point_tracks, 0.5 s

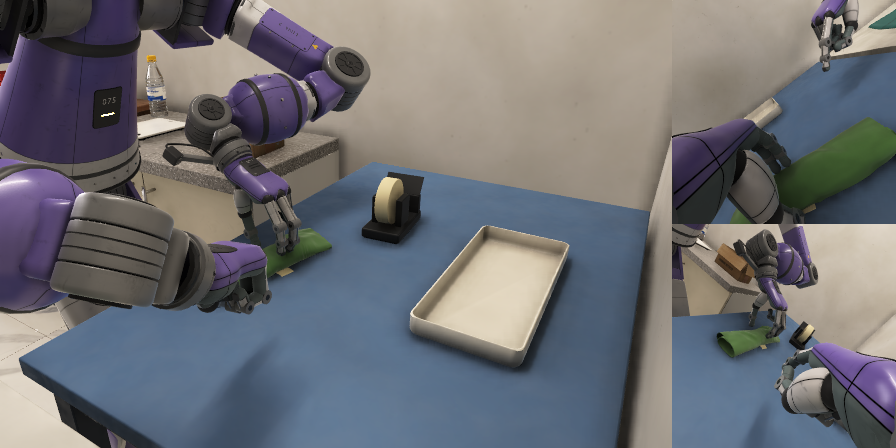R -106 108 555, 13 79 60, 35 -60 72, 0, tips 33 78 94, 29 110 121, 5 40 64, -10 38 59. L -105 30 809, 16 94 29, -77 -6 63, 50, tips 15 -14 125, 24 -79 125, 6 -80 126, -10 -40 66. Base. Camera 396, 0 -91 -42
0: (206.1, 237.3, 0.483)
1: (232.7, 329.7, 0.547)
2: (241.7, 316.0, 0.562)
3: (0.033, 0.078, 0.094)
4: (0.029, 0.110, 0.121)
5: (0.005, 0.040, 0.064)
6: (-0.010, 0.038, 0.059)
10: (253.1, 168.3, 0.774)
11: (253.7, 240.3, 0.831)
12: (284.6, 244.1, 0.787)
13: (0.015, -0.014, 0.125)
14: (0.024, -0.079, 0.125)
15: (0.006, -0.080, 0.126)
16: (-0.010, -0.040, 0.066)
base: (0.000, 0.000, 0.000)

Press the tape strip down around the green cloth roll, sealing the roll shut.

0: (206.0, 237.4, 0.483)
1: (232.6, 329.7, 0.547)
2: (241.7, 316.0, 0.562)
3: (0.034, 0.078, 0.095)
4: (0.029, 0.109, 0.122)
6: (-0.010, 0.038, 0.058)
10: (260.7, 173.1, 0.767)
11: (260.8, 245.5, 0.824)
12: (292.5, 249.6, 0.779)
14: (0.024, -0.080, 0.125)
15: (0.006, -0.079, 0.126)
